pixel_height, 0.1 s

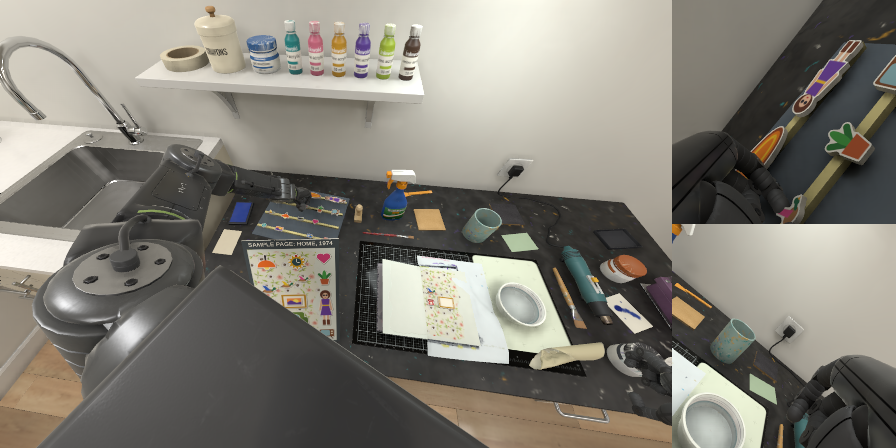R 493 462 8, 7 96 29, 24 -30 92, 22, tips 14 15 90, 14 63 92, 6 37 62, -8 34 55, -18 33 50. L -122 687 573, 0 100 0, -46 0 -89, 2, tips 15 -28 90, 15 -48 92, 6 -37 55, -8 -33 50, -17 -33 46. Base. Head 31 54. Camera 696, 0 81 58, 100 0 0

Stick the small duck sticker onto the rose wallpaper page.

R626377234500500500501t500500500i500500500m500500500r500500500l500500500 L304206011500500500498t501494497i501506497m500500498r499500498l500500498 B500500500 E500500
